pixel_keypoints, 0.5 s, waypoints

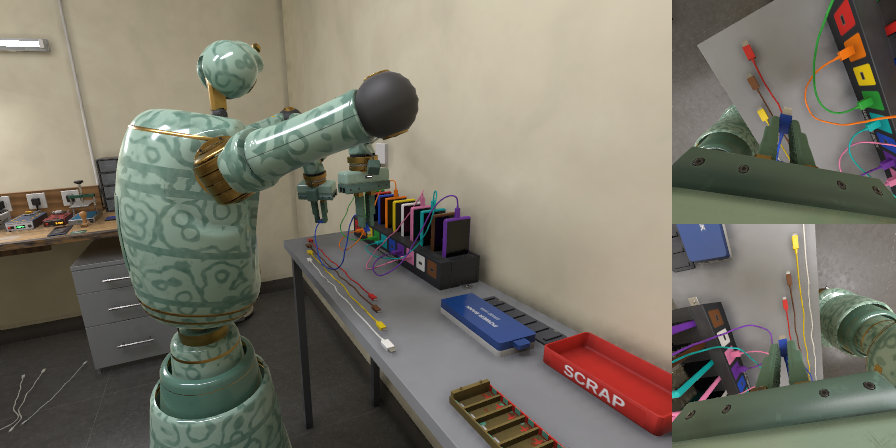R 70 -6 877, 7 97 24, -91 16 -39, 11. L -46 -17 1173, 11 89 45, 94 5 -33, 15. Base. Camera 406, -4 -96 -26

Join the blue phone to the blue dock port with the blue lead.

R558395459549457519542458525 L493445403504506398500503402 B500500500
